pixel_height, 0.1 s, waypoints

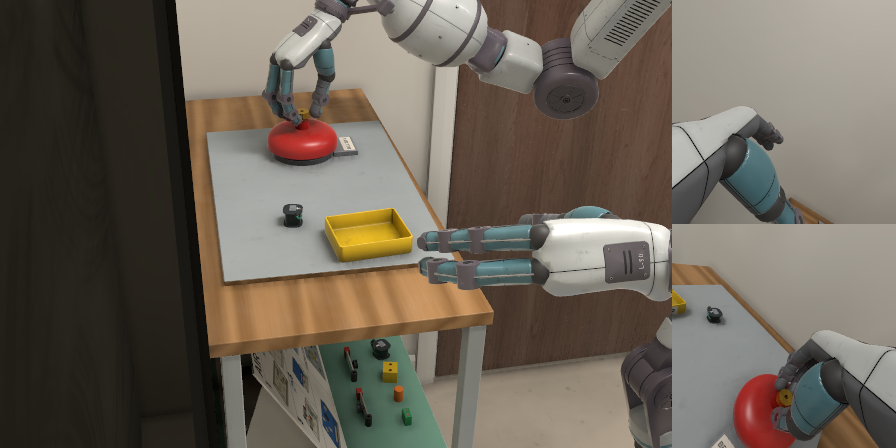R -56 596 1400, 0 100 -2, -86 -1 -51, 24, tips 21 34 153, 33 78 154, 9 80 154. L 148 441 725, -63 33 70, 77 16 61, 119, tips 21 13 152, 30 -130 154, 6 -130 154. Base. Camera 684, 0 51 86, 100 0 0

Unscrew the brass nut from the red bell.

R301109089501557500503t500500500i500503501m500502501 L486237242 B500500499
